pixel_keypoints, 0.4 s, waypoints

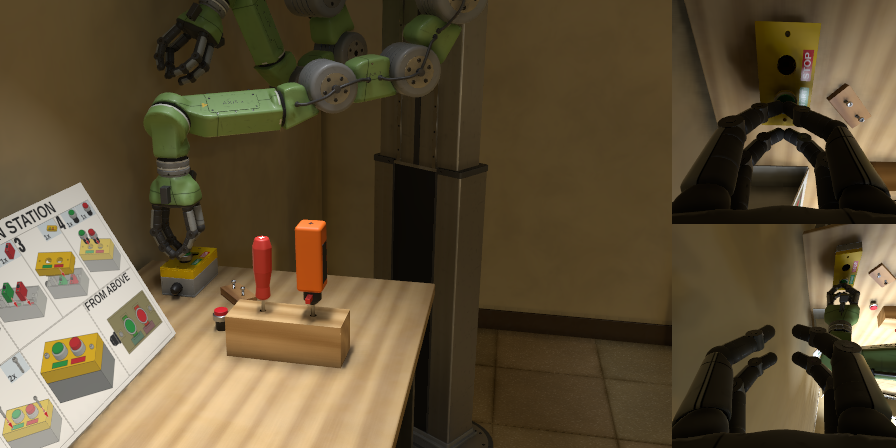R -332 -311 1508, -48 86 -15, 85 42 -34, 18, tips 18 -17 147, 18 17 146, -18 17 147, -18 -17 147. L -302 47 1427, 0 95 31, 98 7 -21, 0, tips 18 5 146, 18 -7 146, -18 -6 147, -18 6 147. Base. Camera 579, 0 -95 -31

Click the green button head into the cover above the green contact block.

R366200499328267500345277499t500500500i500500500m500500500r500500500 L343465507355554506343552507t500459464i500553444m500552443r500447444 B500500500
